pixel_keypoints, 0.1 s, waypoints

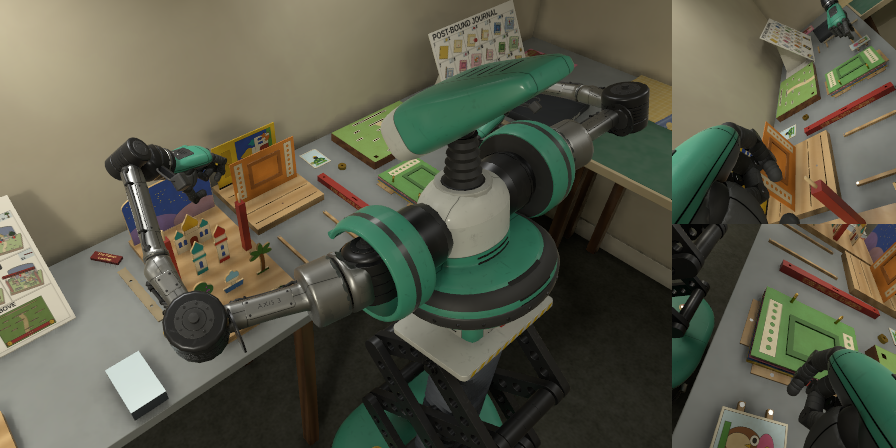R 411 -189 1558, 6 79 61, -90 31 -31, 39, tips 15 10 116, 15 84 117, 6 44 74, -10 40 66, -21 39 59. L -261 -74 1150, 16 56 82, -56 73 -39, 17, tips 17 -24 107, 17 -69 108, 6 -43 74, -10 -41 66, -21 -39 60. Base. Camera 992, 0 -73 -68

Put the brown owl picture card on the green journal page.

R653348495653394505638408497t501500501i500499500m500500500r500500499l500500500 L354389500369457499382435501t500500501i500500500m500500500r500500499l500500500 B500500500
